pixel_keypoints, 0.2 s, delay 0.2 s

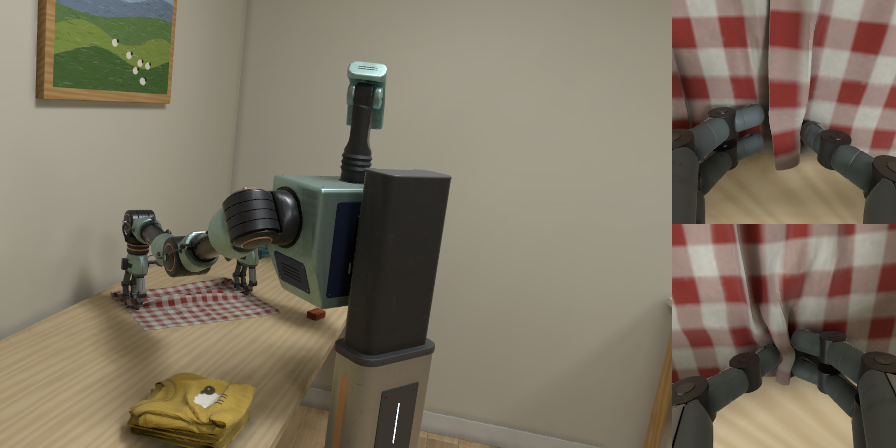R -290 212 2005, -12 97 20, -59 -23 77, 8, tips 0 -12 142, 12 13 144, -12 13 144. L -570 222 1779, -13 97 21, 59 24 -77, 26, tips 0 21 143, 12 -22 145, -12 -23 145. Base. Camera 646, 12 -97 -19

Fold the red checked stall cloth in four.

R412546500412603498406598502t500499501i500499500m500500500 L302558499303624497296615501t500505503i500498502m500498502 B500500500
